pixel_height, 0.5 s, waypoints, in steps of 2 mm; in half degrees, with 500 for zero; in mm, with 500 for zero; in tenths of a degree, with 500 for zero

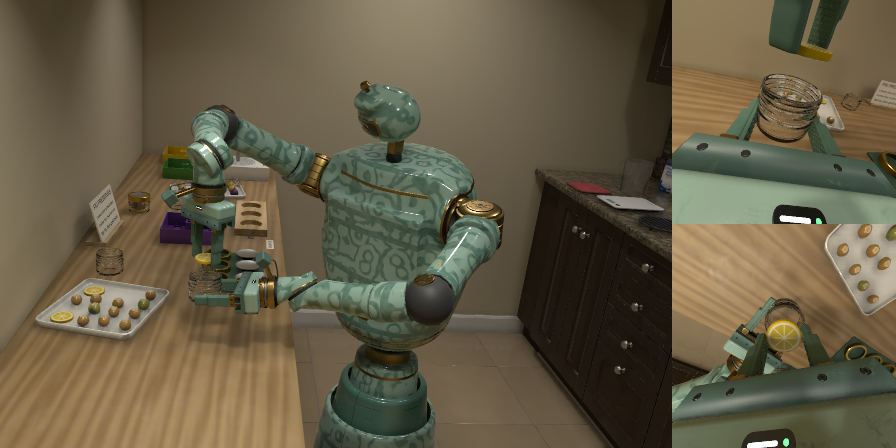R -219 514 1244, -1 100 1, -79 -1 61, 46. L -220 601 1246, -99 12 4, 4 -1 100, 63. Base. Camera 1596, 3 32 95, 100 -10 0

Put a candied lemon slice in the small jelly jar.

R205261532500500500499 L204291497500500500490 B500500500
